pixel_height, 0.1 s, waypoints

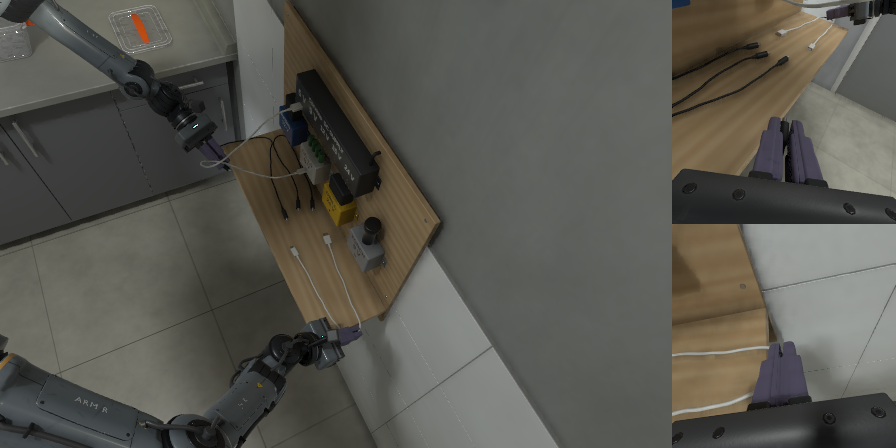R 148 1039 326, 79 47 39, 45 0 -89, 2. L -198 998 761, 69 47 -55, -62 0 -79, 10. Base. Camera 1055, 9 86 51, 99 -10 0

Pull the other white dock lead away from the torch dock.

R353333016500499499498 L221161056500501500490 B500500500
